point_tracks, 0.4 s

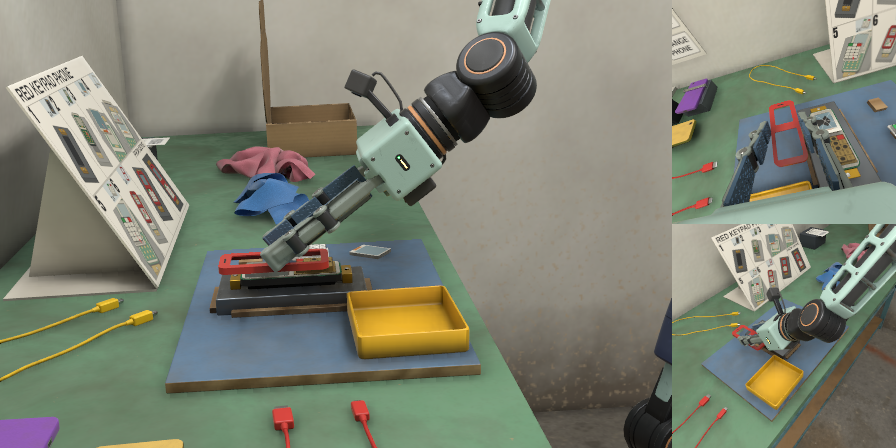R -55 19 952, -78 61 13, -4 -27 96, 49. Camera 375, -4 -96 -27
0: (372.2, 171.3, 0.935)
1: (282.7, 250.5, 0.918)
2: (283.5, 231.8, 0.985)

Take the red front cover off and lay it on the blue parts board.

0: (368.9, 223.9, 0.901)
1: (275.6, 305.0, 0.888)
2: (276.5, 285.0, 0.945)
